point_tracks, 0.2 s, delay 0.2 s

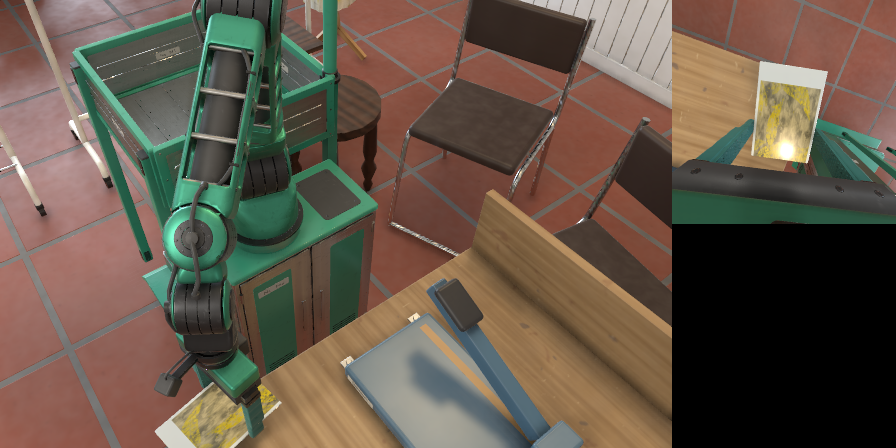R -169 288 942, 0 68 74, -73 -51 46, 109. Camera 953, 0 -68 -74
0: (219.3, 365.0, 0.854)
1: (256.7, 429.0, 0.912)
2: (204.7, 376.9, 0.972)

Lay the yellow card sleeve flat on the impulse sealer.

0: (218.8, 364.1, 0.851)
1: (255.2, 426.8, 0.912)
2: (205.2, 377.2, 0.968)
